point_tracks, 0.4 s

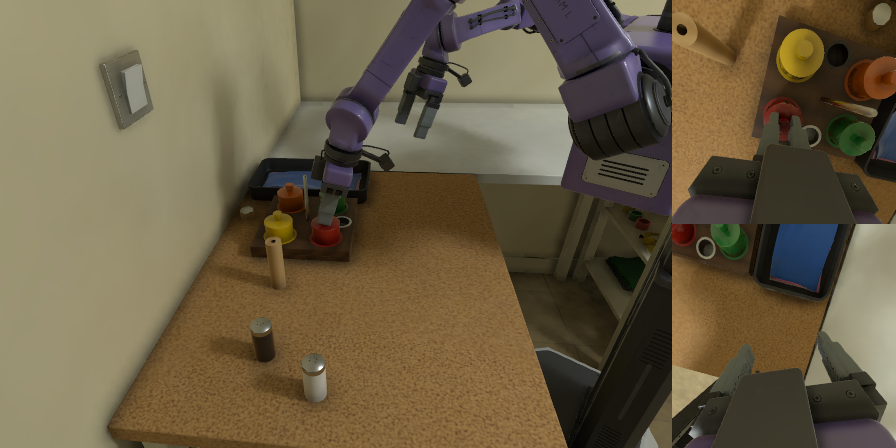R 178 -235 1025, -28 85 44, -31 -51 80, 92. L -21 -18 849, -24 81 54, 3 -55 83, 17. Base. Camera 532, -3 -84 -55
0: (428.3, 74.1, 0.972)
1: (420.7, 132.7, 0.980)
2: (399.6, 117.3, 1.070)
10: (339.1, 160.0, 0.784)
11: (324.7, 208.8, 0.864)
12: (323.8, 218.7, 0.833)
base: (0.000, 0.000, 0.000)

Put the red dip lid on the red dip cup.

0: (428.2, 74.2, 0.972)
1: (420.6, 132.8, 0.980)
2: (399.5, 117.4, 1.070)
10: (339.1, 160.2, 0.784)
11: (325.4, 206.6, 0.872)
12: (324.0, 221.7, 0.826)
